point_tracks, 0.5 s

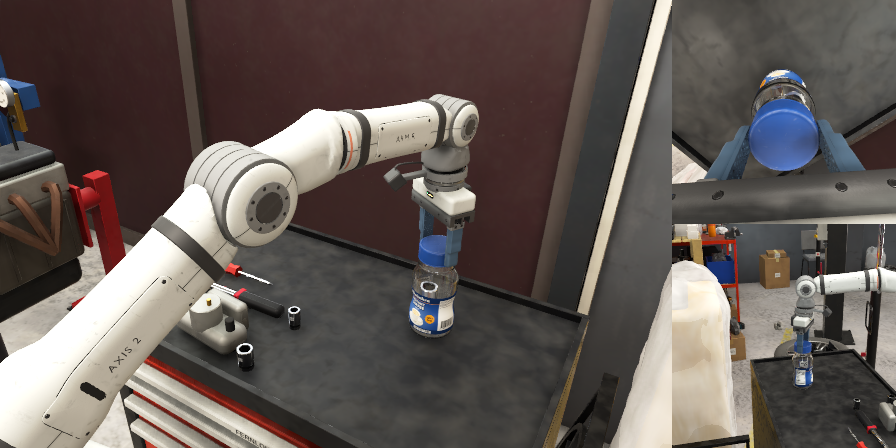R 173 41 924, 2 87 49, -42 -44 80, 63. Camera 1621, 0 -88 -47
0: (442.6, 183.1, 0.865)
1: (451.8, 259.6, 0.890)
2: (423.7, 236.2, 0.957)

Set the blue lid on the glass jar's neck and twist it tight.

0: (443.4, 186.6, 0.869)
1: (449.5, 261.7, 0.897)
2: (425.2, 241.1, 0.956)
